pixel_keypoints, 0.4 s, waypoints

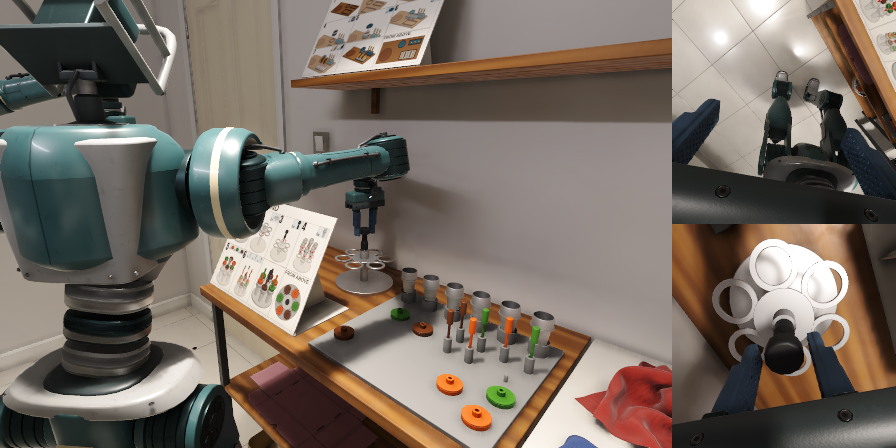R 86 20 1136, 1 96 27, -86 15 -49, 42. L -527 -133 907, 1 96 28, 100 2 -8, 110. Base. Camera 511, -1 -96 -28

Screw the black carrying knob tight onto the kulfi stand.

R528450500528504516527514483 L272338500
